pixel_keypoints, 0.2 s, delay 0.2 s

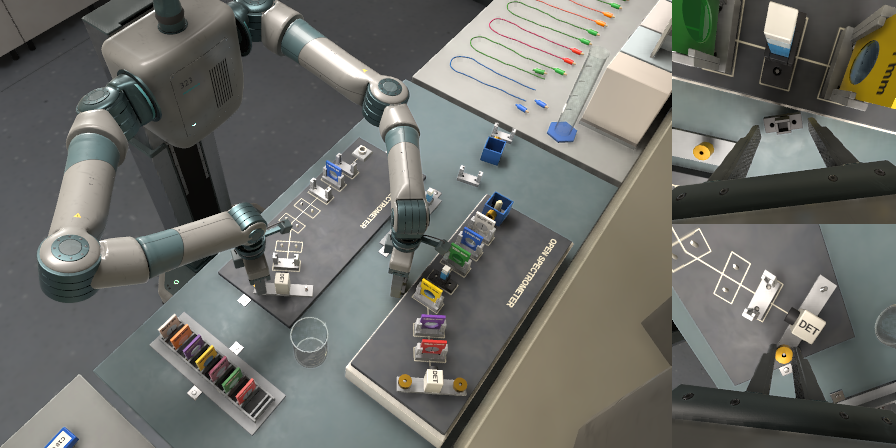R -187 147 1377, 0 57 82, 32 78 -54, 26. L 158 133 1405, 0 57 82, -27 79 -55, 79. Base. Camera 1243, 0 -57 -82

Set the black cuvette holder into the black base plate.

R417549501426577499421598502 L566543507558607507566557506 B500500500
